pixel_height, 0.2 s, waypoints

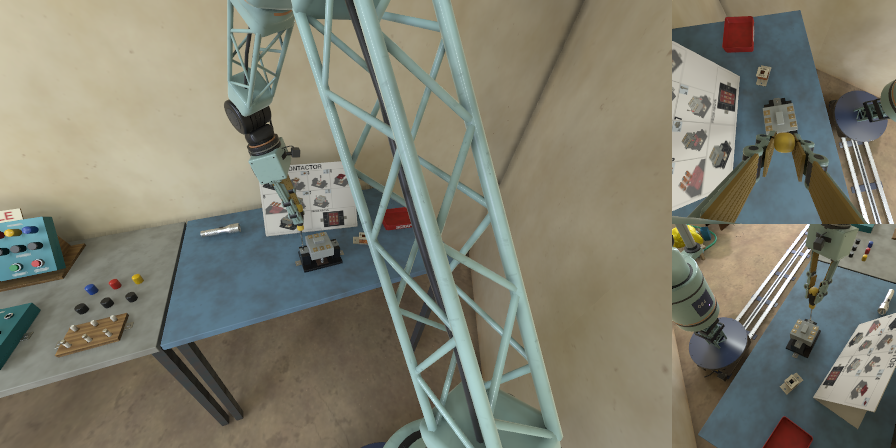R -131 485 681, 27 96 5, 2 5 -100, 31. Base. Head -20 38. Camera 725, 0 61 79, 100 0 0

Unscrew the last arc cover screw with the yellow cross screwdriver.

R297213237497453500469 B500500500
